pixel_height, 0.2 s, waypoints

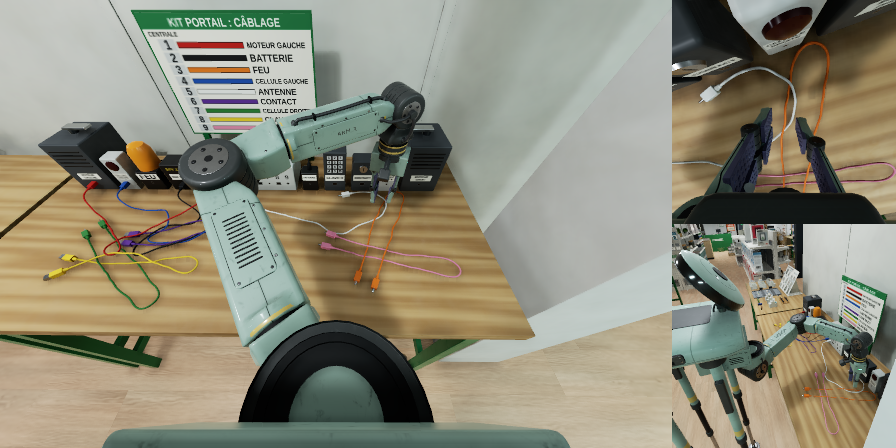R 131 438 471, 1 100 2, 95 0 -33, 30. Base. Head 0 50. Camera 505, 0 77 64, 100 0 0

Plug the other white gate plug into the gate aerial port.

R386197056500504500500 B500500500
